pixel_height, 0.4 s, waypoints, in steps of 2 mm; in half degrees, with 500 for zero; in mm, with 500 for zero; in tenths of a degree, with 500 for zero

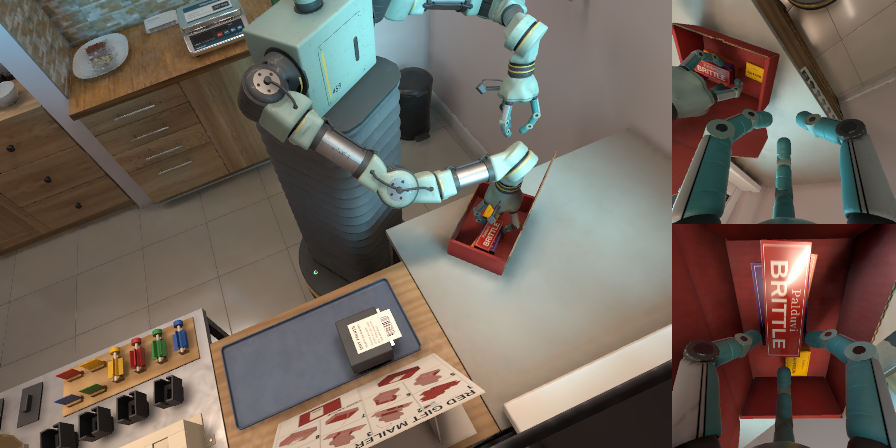R 307 956 622, 0 100 0, -46 0 89, 53, tips 0 -37 146, 31 18 146, -27 15 145. L 365 801 813, 2 96 -27, -24 27 93, 31, tips 0 24 146, 21 -12 146, -20 -12 146. Base. Camera 1802, -13 82 56, 99 16 0

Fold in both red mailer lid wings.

R495211458507516502497t500504500i497497500m500500501 L530132513486519511501t500501501i501500501m500499501 B500500500
